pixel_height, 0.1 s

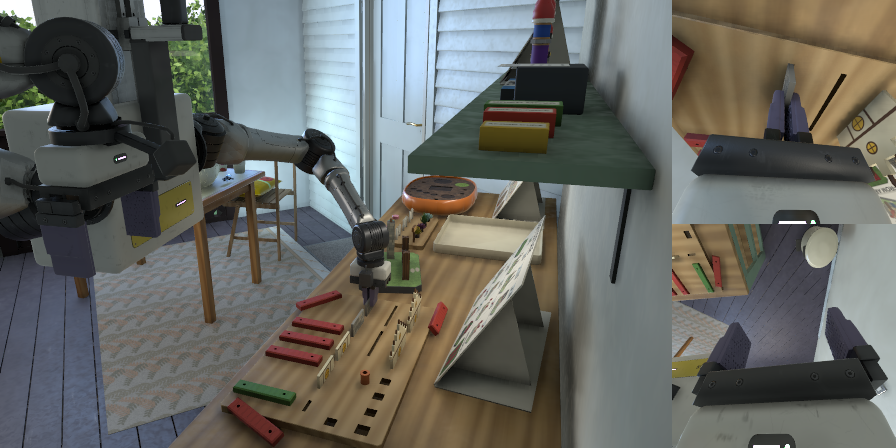R -229 189 488, 0 100 0, -27 0 -96, 94. L 76 644 1217, 0 100 0, 93 0 -36, 5. Base. Camera 690, -1 34 94, 100 2 0

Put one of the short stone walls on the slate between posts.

L370295055500500500495 B500500500
